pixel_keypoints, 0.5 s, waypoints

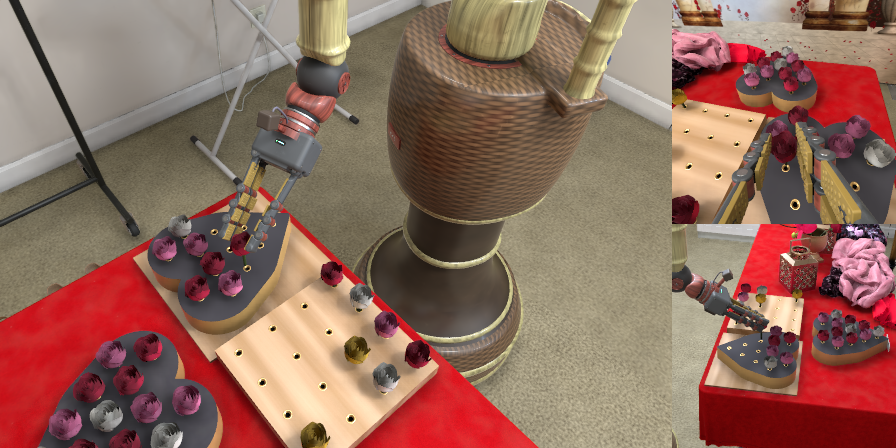R -143 15 800, -44 90 -3, -85 -40 34, 30. Camera 747, 0 -65 -76

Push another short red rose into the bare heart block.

R442416507421527509397509508
